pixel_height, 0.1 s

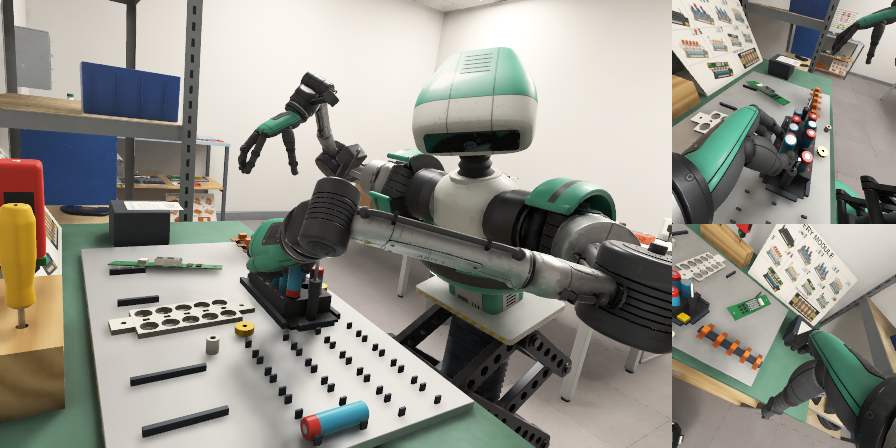R -132 128 971, 1 100 0, -85 0 -53, 96, tips 15 -12 123, 21 106 124, 4 106 125, -13 107 122, -28 104 102. L -33 215 602, 27 68 68, 92 2 -39, 6, tips 15 -33 124, 15 -63 125, 7 -45 63, -11 -43 56, -22 -42 51. Base. Camera 313, 3 24 97, 99 -13 0

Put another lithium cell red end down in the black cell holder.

R270168185t500500500 L295266093500500500494t502484494i503517494m500501501r500500500l500500500 B500500500
